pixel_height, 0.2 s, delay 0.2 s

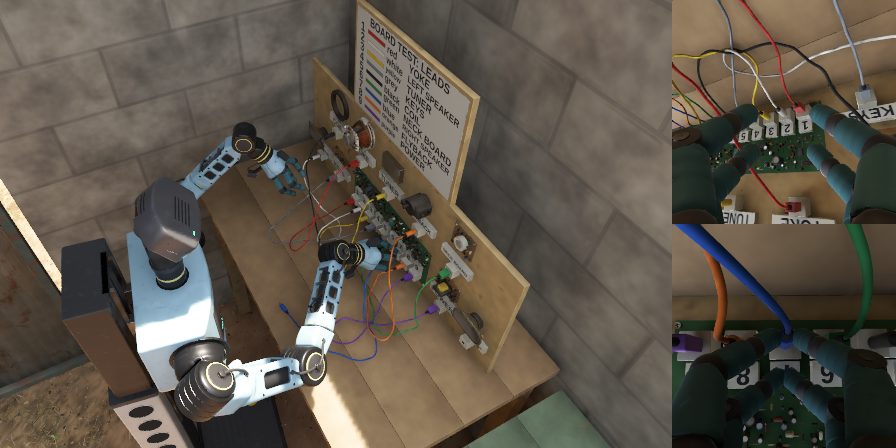R 156 1242 982, 73 55 42, -49 -1 87, 6, tips 19 -9 130, 19 13 131, -19 4 130, -19 -5 130. L -117 1144 1177, 62 78 0, 0 0 100, 39, tips 19 28 131, 19 -28 131, -19 -28 131, -19 28 131. Base. Camera 1318, 0 75 66, 100 0 0

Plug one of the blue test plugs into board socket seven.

R391252079500505499494t500526483i500461472m500465470r500535470 L296182174500500500501t500500500i500500500m500500500r500500500 B500500500
